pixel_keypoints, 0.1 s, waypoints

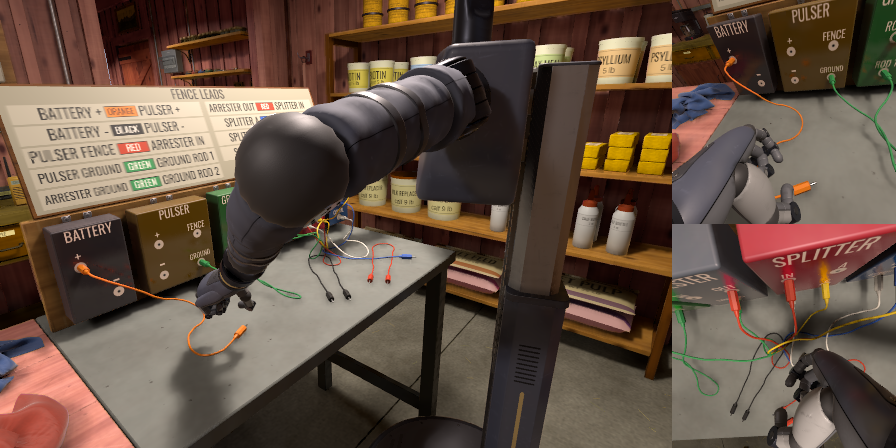R -7 -76 1118, -3 73 -68, -11 67 73, 16, tips 17 25 106, 17 69 108, 7 43 74, -10 41 66, -22 39 59. L -208 169 767, 12 73 67, 97 6 -24, 17, tips 17 -25 107, 17 -69 107, 6 -44 74, -10 -40 66, -21 -39 59. Base. Camera 471, -2 -95 -31

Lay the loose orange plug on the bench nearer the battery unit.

R498421500497451497496469503t500500500i500501500m500500500r500500499l500500500 L380599520409655517390650518t499500500i500500500m500500499r500500500l500499499 B500500500
